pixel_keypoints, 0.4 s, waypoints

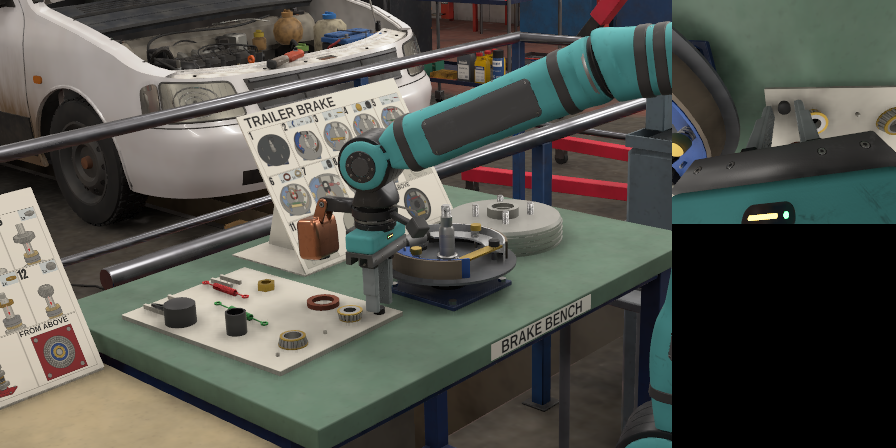R 67 117 1734, 6 95 30, -50 28 -82, 29. Camera 1466, -5 -95 -30

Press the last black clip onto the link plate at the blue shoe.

R538507501550608502533625500
